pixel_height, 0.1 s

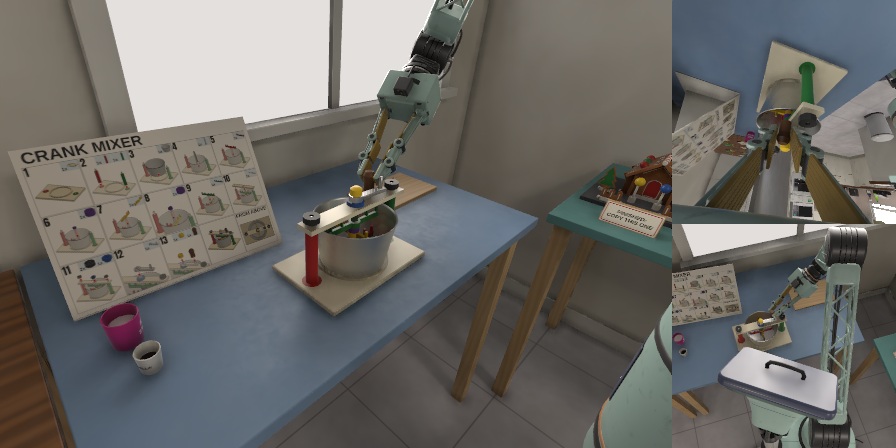R 89 303 743, -41 64 -65, 84 0 -54, 25. Base. Camera 488, 2 51 86, 100 -3 0

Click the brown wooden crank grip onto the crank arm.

R372170184500500500491 B500500500
